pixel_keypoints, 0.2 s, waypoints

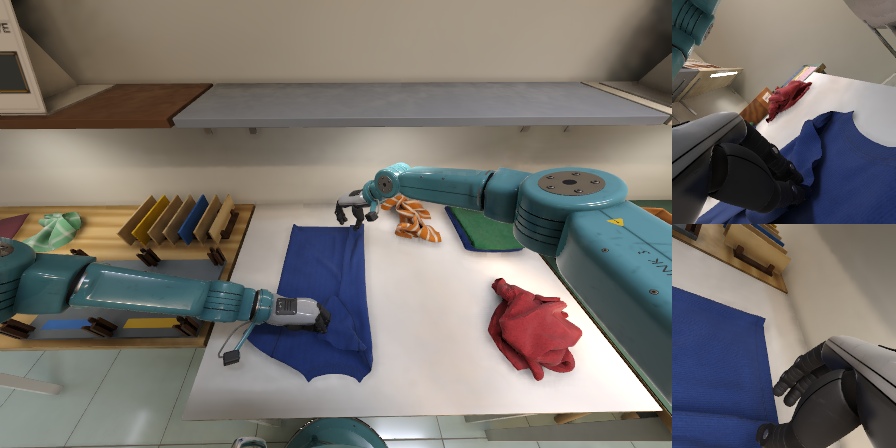R 40 -1 681, 0 70 72, -77 -45 44, 32, tips 15 24 124, 21 70 126, 4 70 125. L -35 235 512, 41 61 68, -91 35 23, 0, tips 15 -39 126, 22 -51 126, 7 -48 125. Base. Head -1 46. Camera 1338, 0 -70 -72

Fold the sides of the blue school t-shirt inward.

R514451500518503503507493497t500500500m500500500 L456624502t504464482i496523488m497511493 B500500500
